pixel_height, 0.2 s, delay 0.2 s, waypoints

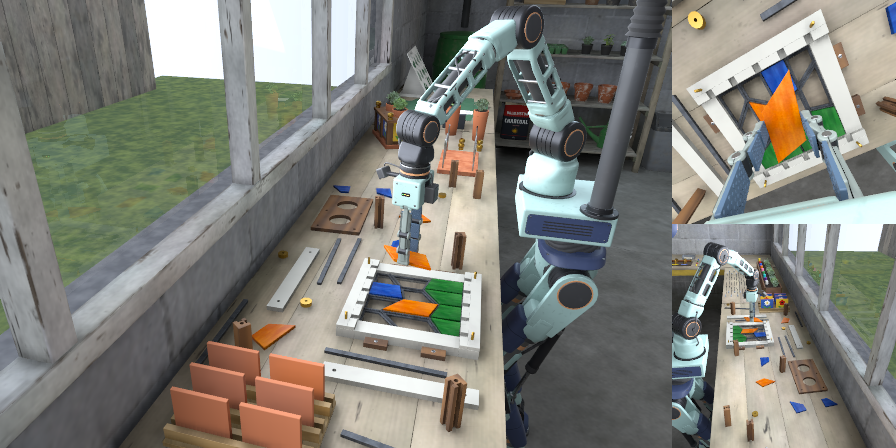R 170 561 1036, 0 100 0, 46 0 89, 51. Base. Camera 708, 0 43 90, 100 -1 0

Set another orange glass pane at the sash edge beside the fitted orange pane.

R412265137499485501495 B500500500
